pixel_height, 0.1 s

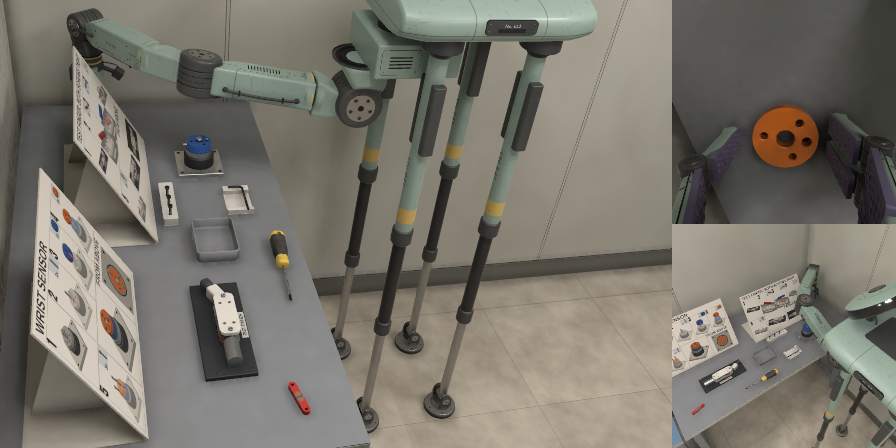R -512 1056 1827, 0 100 0, 1 0 -100, 78. Base. Camera 1075, 7 59 81, 99 -11 0

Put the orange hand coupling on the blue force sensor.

R092114019500500500472 B500500500
